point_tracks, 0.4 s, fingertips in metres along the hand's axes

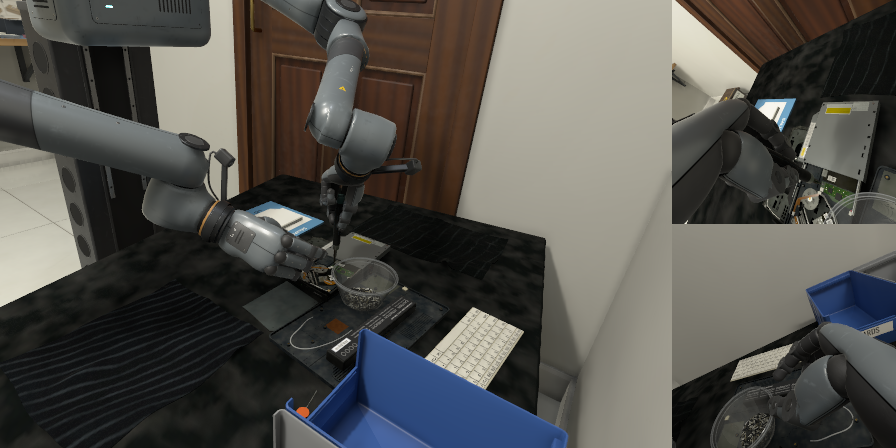R -40 45 640, 69 28 67, 55 39 -73, 8, tips 16 29 123, 25 64 125, 6 44 75, -13 40 67. L 9 -7 791, -15 88 45, 26 47 -84, 8, tips 17 -35 123, 25 -58 124, 6 -59 124, -14 -43 56. Base. Camera 960, 7 -90 -44
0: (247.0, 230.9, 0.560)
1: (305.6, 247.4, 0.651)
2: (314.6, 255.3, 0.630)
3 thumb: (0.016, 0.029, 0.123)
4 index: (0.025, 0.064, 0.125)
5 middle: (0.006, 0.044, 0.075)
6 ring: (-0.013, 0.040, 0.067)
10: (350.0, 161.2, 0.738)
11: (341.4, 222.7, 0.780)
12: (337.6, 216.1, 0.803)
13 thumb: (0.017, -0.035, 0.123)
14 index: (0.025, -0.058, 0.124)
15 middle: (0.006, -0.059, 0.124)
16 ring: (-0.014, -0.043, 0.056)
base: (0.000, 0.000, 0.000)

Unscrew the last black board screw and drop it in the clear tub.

0: (247.1, 231.0, 0.560)
1: (305.7, 247.4, 0.651)
2: (314.6, 255.2, 0.630)
3 thumb: (0.017, 0.029, 0.124)
4 index: (0.025, 0.063, 0.125)
10: (350.1, 162.3, 0.739)
11: (341.0, 222.7, 0.784)
12: (338.2, 217.9, 0.801)
13 thumb: (0.022, -0.070, 0.106)
14 index: (0.023, -0.040, 0.116)
15 middle: (0.006, -0.039, 0.113)
16 ring: (-0.013, -0.042, 0.057)
